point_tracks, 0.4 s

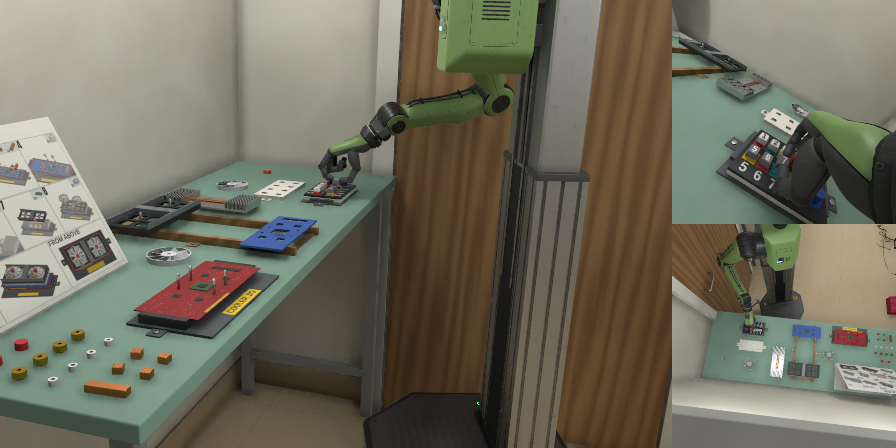R -2 -106 1835, -23 96 17, -96 -25 15, 6, tips 17 32 107, 18 60 108, 6 45 63, -10 43 56. Base. Camera 454, 3 -96 -28
0: (344.8, 136.9, 1.815)
1: (339.0, 183.4, 1.833)
2: (329.5, 181.0, 1.837)
3: (0.017, 0.032, 0.107)
4: (0.018, 0.060, 0.108)
5: (0.006, 0.045, 0.063)
6: (-0.010, 0.043, 0.056)
base: (0.000, 0.000, 0.000)

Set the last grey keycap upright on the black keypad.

0: (345.1, 139.5, 1.822)
1: (338.0, 185.6, 1.837)
2: (330.7, 183.8, 1.841)
3: (0.017, 0.038, 0.104)
4: (0.019, 0.052, 0.104)
5: (0.007, 0.045, 0.063)
